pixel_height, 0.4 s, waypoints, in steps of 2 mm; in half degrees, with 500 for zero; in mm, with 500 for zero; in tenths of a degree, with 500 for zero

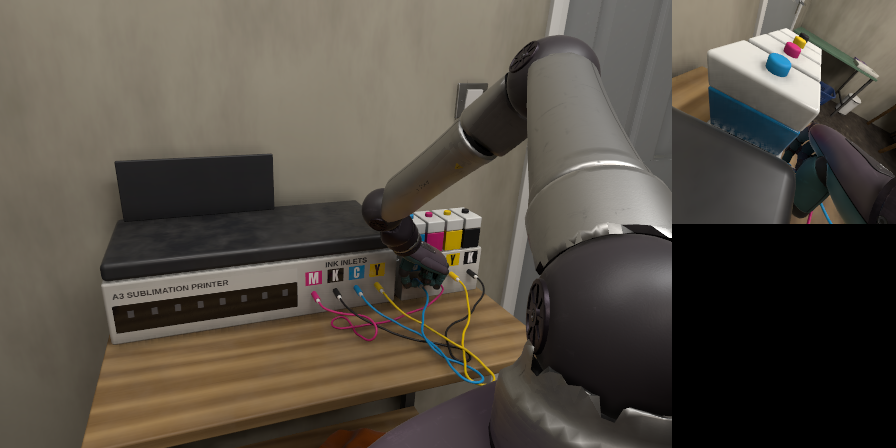R 183 457 840, -5 98 18, 97 1 26, 0, tips 17 36 106, 19 56 107, 7 45 63, -10 43 56, -22 42 51. Base. Camera 1296, 1 35 94, 100 -2 0

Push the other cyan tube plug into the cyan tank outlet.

R415285420500500500500t503516492i503484490m500500500r500499500l501499501 B500500500
